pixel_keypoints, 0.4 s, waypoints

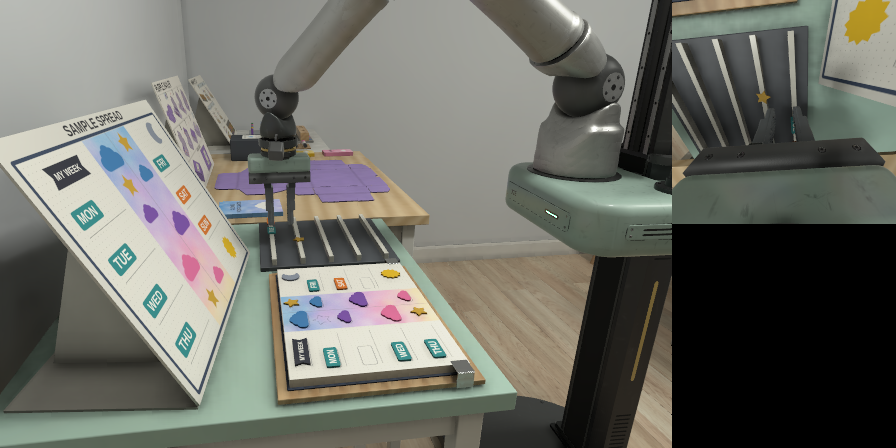R -105 -12 925, -1 95 33, -99 5 -15, 25. Base. Camera 356, 1 -94 -33

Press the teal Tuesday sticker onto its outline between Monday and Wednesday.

R433401544446489542423491542
